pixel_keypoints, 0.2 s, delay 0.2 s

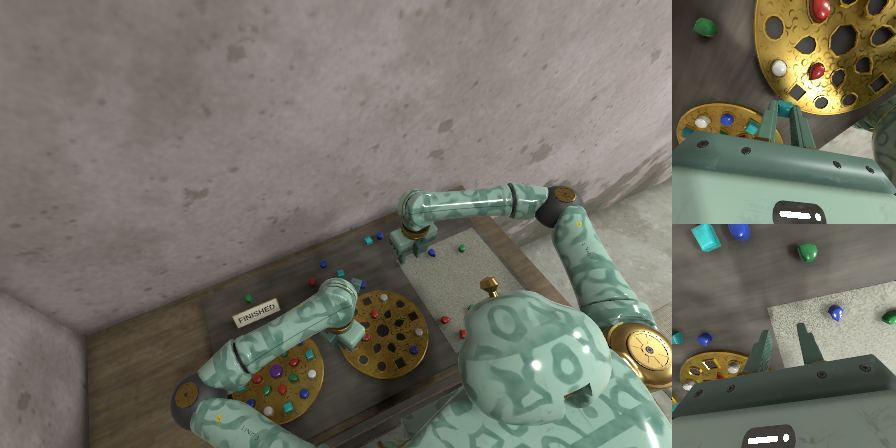R 200 88 998, 6 60 80, 90 -37 21, 36. L 12 273 864, 6 59 80, 76 49 -42, 18. Base. Camera 928, -6 -59 -80

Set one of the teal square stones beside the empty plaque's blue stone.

R575479547561520547579516538 L548661473548694479543683473 B500500500
